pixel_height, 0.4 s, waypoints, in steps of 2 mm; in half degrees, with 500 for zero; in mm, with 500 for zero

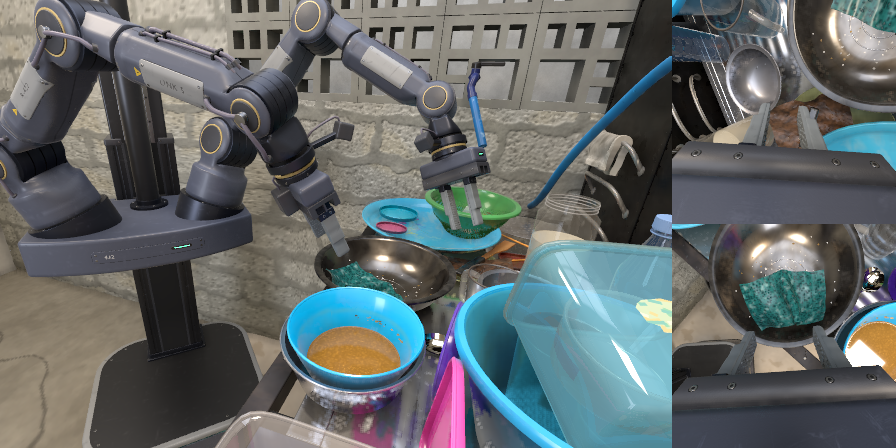R -4 220 495, 39 90 20, 46 0 -89, 68. L 243 215 574, 24 87 -42, -62 47 63, 32. Camera 1108, 1 37 93, 100 -3 0

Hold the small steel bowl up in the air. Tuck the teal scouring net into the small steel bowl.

R345244437497497505500 L481236437509508491500
